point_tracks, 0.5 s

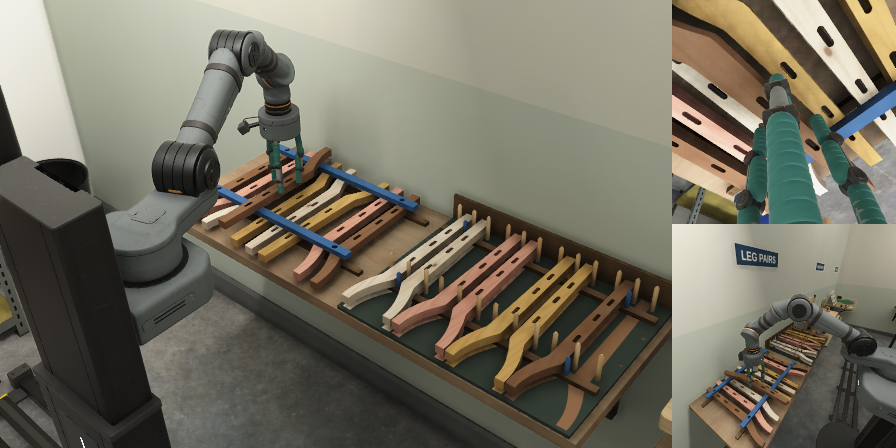R -130 -110 2047, 4 82 57, 74 36 -57, 58. Base. Camera 1159, -5 -82 -57
0: (280.1, 137.8, 1.979)
1: (273.3, 174.6, 2.070)
2: (294.7, 184.6, 2.025)
base: (0.000, 0.000, 0.000)

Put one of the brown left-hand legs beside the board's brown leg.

0: (280.4, 143.1, 1.987)
1: (273.6, 179.4, 2.078)
2: (295.0, 189.6, 2.033)
